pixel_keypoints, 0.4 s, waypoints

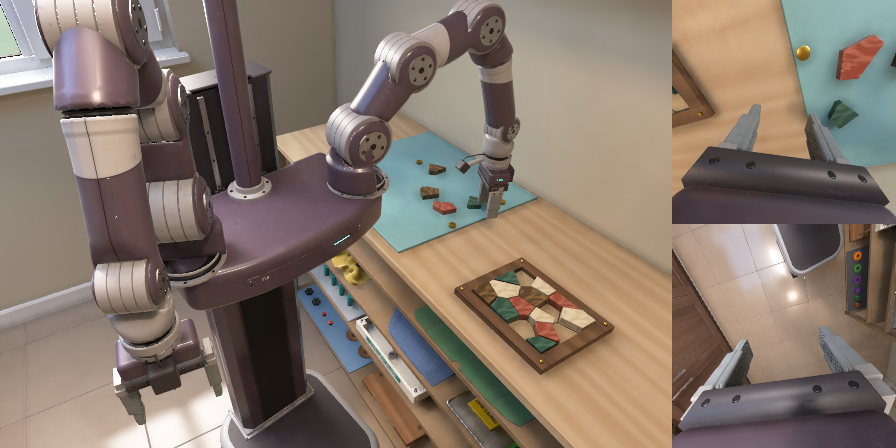R -220 242 645, 3 79 61, 92 -26 30, 94. L 398 -48 1209, 5 80 59, -2 -59 80, 63. Base. Camera 1645, -2 -80 -60

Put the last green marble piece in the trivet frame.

R320674501301778501383733501 L646390584635435578641459583 B500500500
